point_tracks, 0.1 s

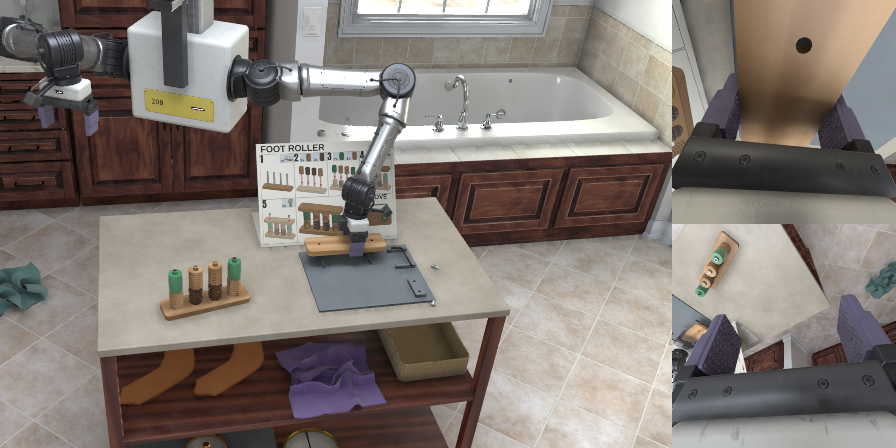R -589 -222 1674, -9 84 54, -97 -19 13, 94. L 48 58 2173, -8 84 54, 24 54 -81, 70. Base. Camera 1281, 9 -84 -54
0: (62.8, 71.6, 1.609)
1: (92.8, 127.2, 1.666)
2: (45.0, 118.5, 1.682)
10: (355.7, 207.5, 2.108)
11: (355.7, 252.0, 2.137)
12: (347.6, 234.4, 2.209)
base: (0.000, 0.000, 0.000)

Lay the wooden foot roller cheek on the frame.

0: (62.9, 71.3, 1.609)
1: (92.9, 126.9, 1.666)
2: (45.1, 118.3, 1.681)
10: (350.2, 199.7, 2.065)
11: (349.9, 243.9, 2.099)
12: (342.4, 228.6, 2.161)
